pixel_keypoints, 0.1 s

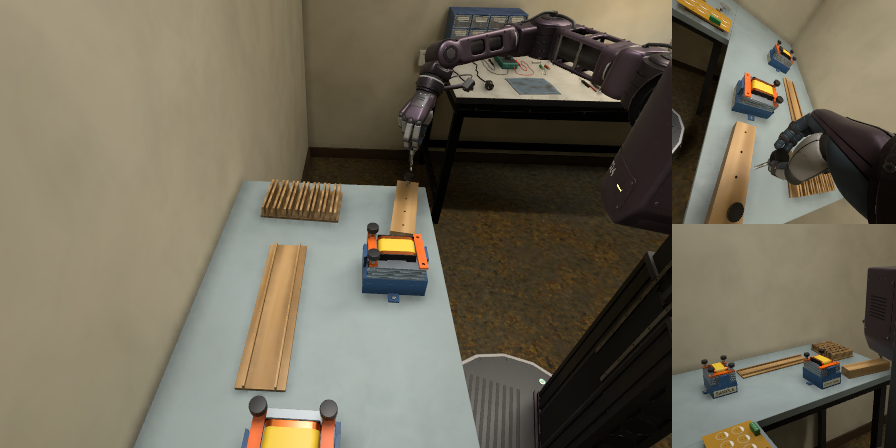R 191 -193 913, -1 75 66, -61 52 -60, 17, tips 13 25 104, 20 52 105, 5 56 105, -9 36 47, -18 35 43. Base. Camera 662, 1 -75 -66

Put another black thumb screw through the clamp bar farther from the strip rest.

R589317465582388465578394473t499507498i500499500m499494498r500500500l500500500 B500500500
